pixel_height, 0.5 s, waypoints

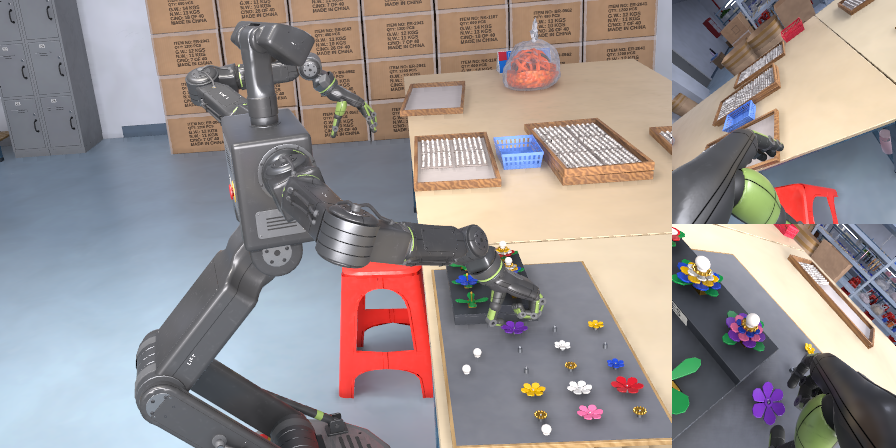R 288 777 1420, -1 100 0, 98 1 22, 30, tips 16 16 108, 16 78 108, 6 43 74, -10 40 66, -21 39 60. L 0 560 2229, 0 100 0, -98 0 -21, 96, tips 15 12 123, 21 -106 124, 4 -106 125, -13 -107 122, -28 -104 102. Base. Camera 815, -3 35 94, 100 9 0

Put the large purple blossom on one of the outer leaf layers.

R514329017500499499500i500500500m500500500r500500500l500500500 L353130254500500500500 B500500500
